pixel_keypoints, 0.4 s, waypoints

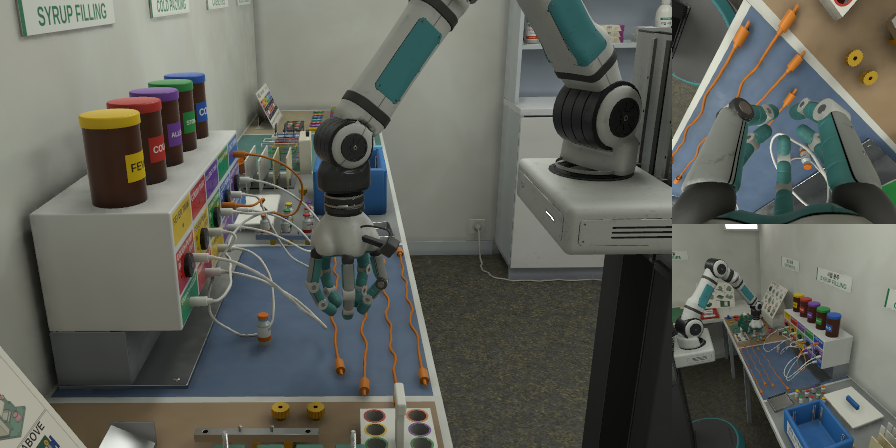R 16 124 1047, 2 96 29, -97 -5 25, 33, tips 0 -24 147, 23 -7 146, 14 20 146, -14 20 146, -23 -8 146. Base. Camera 1375, -2 -94 -33

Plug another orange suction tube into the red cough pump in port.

R504545511523655510488650511t500500499i501500500m500500501r500500500l500500500 B500500500
